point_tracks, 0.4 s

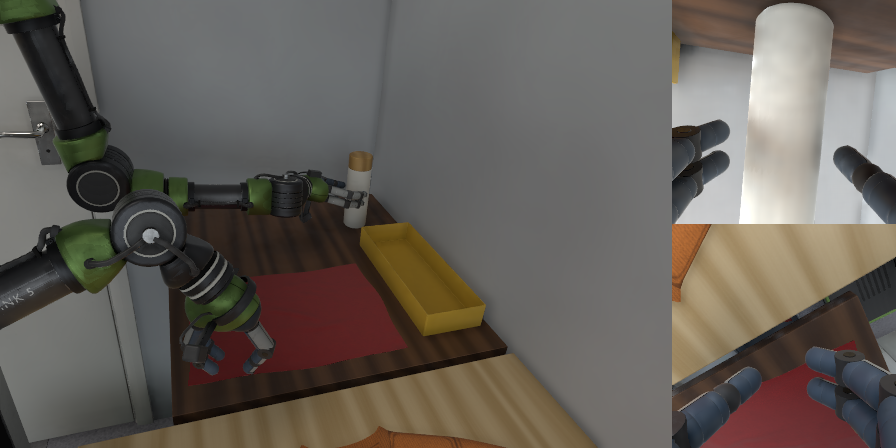R -141 186 630, -5 78 62, -99 -13 9, 30, tips 0 -24 146, 12 23 147, -12 23 146. L 34 -81 1158, 80 3 60, -53 -44 72, 71, tips 0 43 145, 12 -45 147, -12 -45 147. Base. Camera 1379, 7 -87 -48
0: (221.7, 300.2, 0.556)
1: (248.8, 363.0, 0.628)
2: (213.1, 357.3, 0.633)
3: (0.000, -0.024, 0.146)
4: (0.012, 0.023, 0.147)
5: (-0.012, 0.023, 0.146)
10: (308.5, 186.6, 1.086)
11: (338.7, 183.4, 1.191)
12: (358.9, 197.6, 1.126)
13: (0.000, 0.043, 0.145)
14: (0.012, -0.045, 0.147)
15: (-0.012, -0.045, 0.147)
base: (0.000, 0.000, 0.000)

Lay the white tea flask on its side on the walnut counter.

0: (221.7, 300.3, 0.556)
1: (248.5, 363.1, 0.628)
2: (213.1, 357.5, 0.633)
5: (-0.012, 0.023, 0.147)
10: (314.4, 187.0, 1.097)
11: (343.7, 183.9, 1.202)
12: (364.2, 198.0, 1.136)
13: (0.000, 0.045, 0.145)
14: (0.012, -0.044, 0.147)
15: (-0.012, -0.044, 0.147)
